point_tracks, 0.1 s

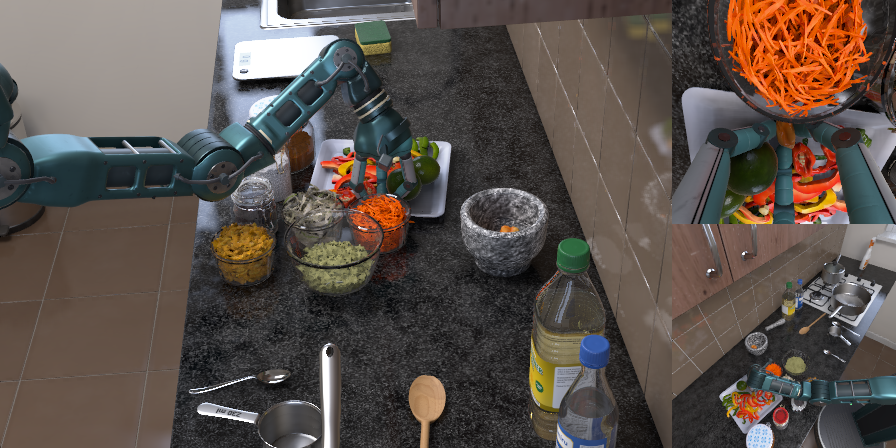R 78 -42 1819, 4 84 55, -87 -24 42, 21, tips 0 -17 153, 17 10 153, -18 10 153. Camera 1951, -6 -81 -58
0: (381.4, 132.9, 1.753)
1: (393.6, 200.3, 1.810)
2: (371.2, 194.5, 1.828)
3: (0.000, -0.017, 0.153)
4: (0.017, 0.010, 0.153)
5: (-0.018, 0.010, 0.153)

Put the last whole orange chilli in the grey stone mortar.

0: (379.9, 128.7, 1.747)
1: (387.9, 195.5, 1.807)
2: (373.8, 191.8, 1.818)
3: (0.000, -0.010, 0.151)
4: (0.008, 0.005, 0.149)
5: (-0.010, 0.005, 0.150)
